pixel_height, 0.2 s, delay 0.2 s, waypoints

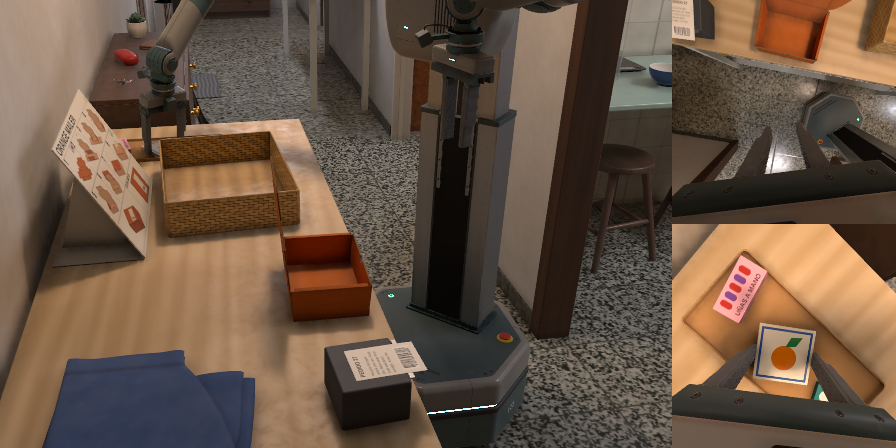R -502 768 2025, -10 99 10, 71 0 70, 99. L 233 487 1336, 0 100 0, -49 0 87, 44. Base. Camera 788, 0 45 89, 100 0 0

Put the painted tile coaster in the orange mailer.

R163114115500499500488 L455135302 B500499500
